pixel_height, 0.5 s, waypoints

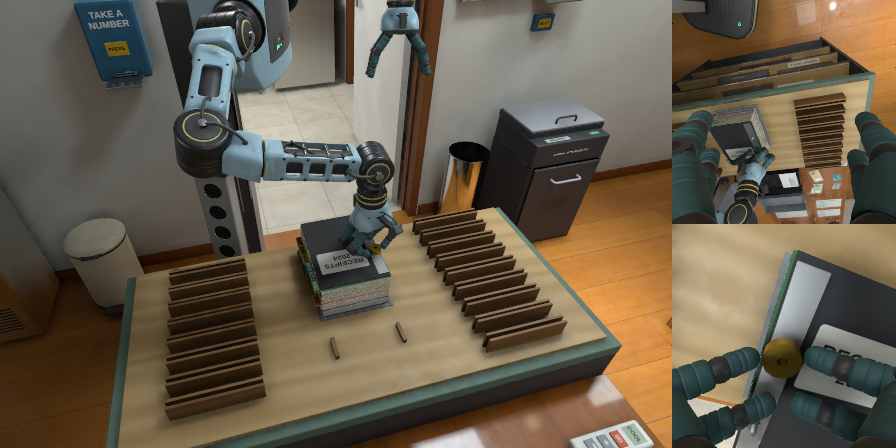R 62 666 692, 0 100 0, -83 0 -56, 29, tips 19 -24 110, 19 22 110, -19 12 105, -19 -14 105. L 140 396 1025, 1 97 -23, 100 0 6, 112, tips 19 66 131, 19 -66 131, -19 -66 131, -19 66 131. Base. Camera 768, -1 65 76, 100 2 0

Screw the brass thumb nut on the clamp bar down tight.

R365256102500359500502t500500499i500502500m500511504r500491503 L397069372 B500500500
